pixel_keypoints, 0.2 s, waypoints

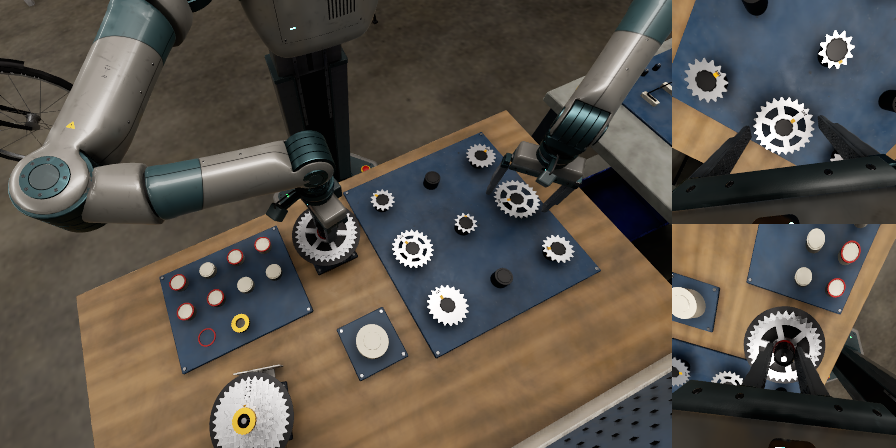R -24 11 759, 7 43 90, -56 -73 39, 39. L 454 -67 845, 6 43 90, -91 -34 22, 124. Base. Camera 799, -6 -43 -90

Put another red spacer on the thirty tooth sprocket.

R482468501497524498479490504 L703418500658449495702469505 B500501500
